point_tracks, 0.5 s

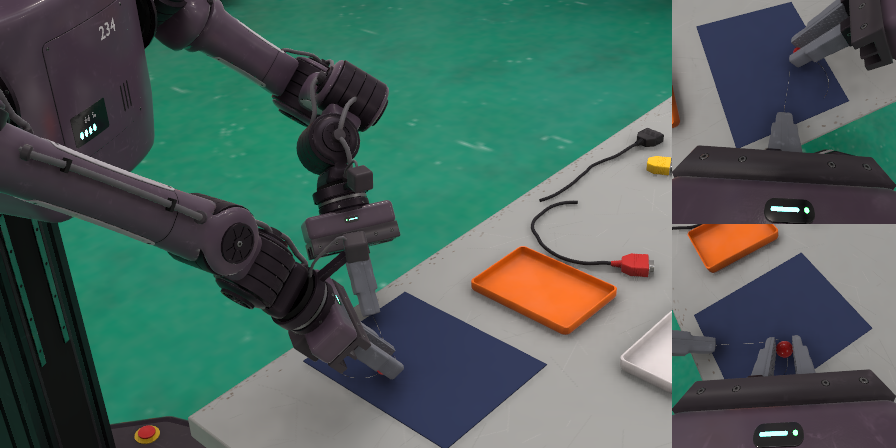R 57 153 1129, 68 52 53, 26 50 -83, 22. L 41 100 1226, 25 96 -12, -95 22 -21, 0. Base. Camera 761, -7 -84 -53
0: (312.5, 307.9, 1.066)
1: (379.7, 346.5, 1.147)
2: (390.8, 369.0, 1.112)
10: (344.2, 211.0, 1.240)
11: (360.5, 306.4, 1.224)
12: (375.9, 302.6, 1.228)
base: (0.000, 0.000, 0.000)

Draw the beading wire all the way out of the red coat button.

0: (312.5, 307.8, 1.067)
1: (380.8, 348.5, 1.144)
2: (389.8, 366.7, 1.116)
10: (367.0, 188.6, 1.271)
11: (383.2, 281.4, 1.257)
12: (398.1, 277.7, 1.261)
